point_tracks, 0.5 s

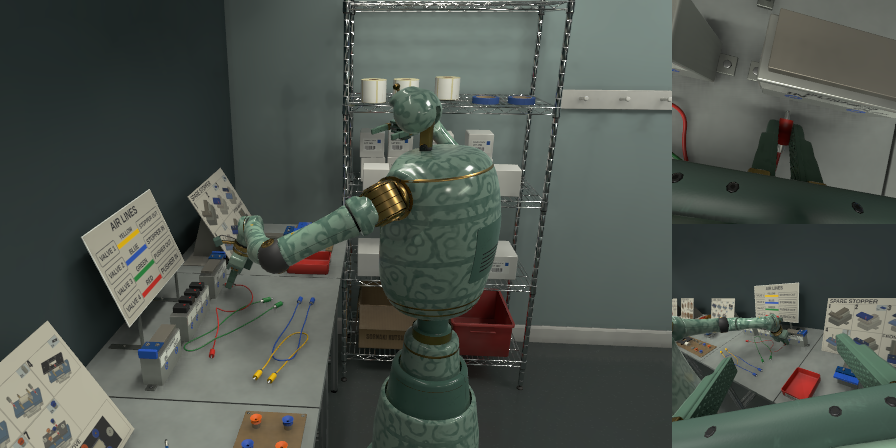R 176 -330 2038, -83 33 -44, -54 -30 79, 110. L -344 192 1808, -38 86 34, 8 -34 94, 13. Base. Camera 834, 0 -94 -34
0: (408.4, 124.5, 2.091)
1: (394.0, 136.0, 1.987)
2: (372.5, 130.0, 2.090)
10: (241.0, 251.1, 1.768)
11: (230.5, 280.0, 1.824)
12: (227.8, 284.5, 1.793)
base: (0.000, 0.000, 0.000)

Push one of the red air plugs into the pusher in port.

0: (408.5, 124.5, 2.091)
1: (394.1, 136.0, 1.987)
2: (372.6, 130.0, 2.089)
10: (232.6, 250.6, 1.770)
11: (221.7, 280.2, 1.821)
12: (220.1, 282.9, 1.802)
